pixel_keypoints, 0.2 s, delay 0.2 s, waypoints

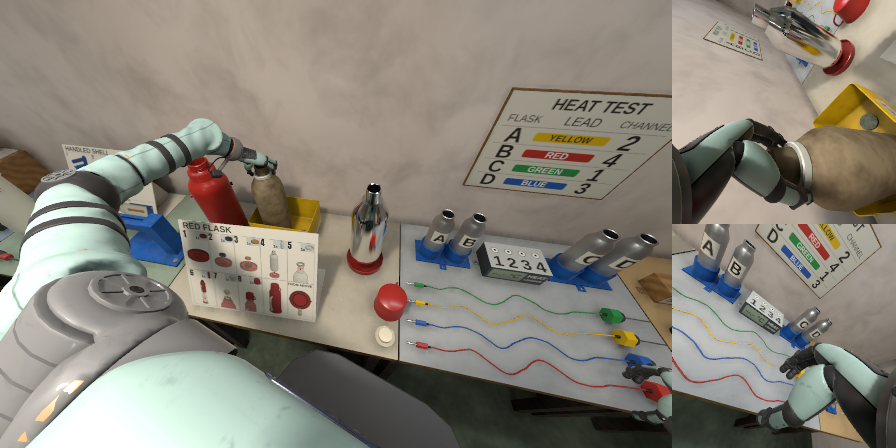R 546 310 407, 1 66 75, 55 -63 55, 54, tips 13 6 104, 17 73 105, 3 73 105. L -243 -172 743, -6 28 96, -98 14 -11, 56, tips 13 -3 105, 18 -73 106, 3 -71 106. Base. Head 27 47. Camera 742, -1 -66 -75

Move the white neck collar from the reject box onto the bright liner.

R869740501801789496793720503t500500500i501500500m500499500 L416390500413423499439419501t500502500i500506500m501500499 B500500500
